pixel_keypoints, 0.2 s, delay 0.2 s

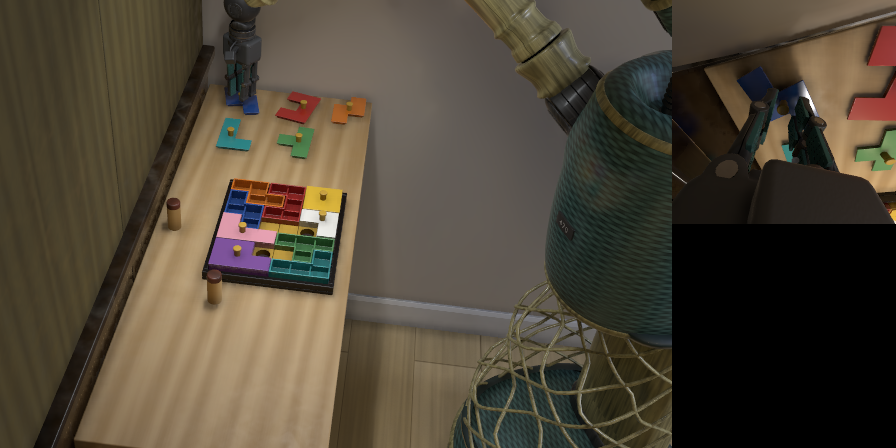R -233 -335 2275, -7 76 65, 81 42 -40, 27. Camera 1291, 7 -75 -65

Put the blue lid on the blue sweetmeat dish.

R406240504398299504413309504
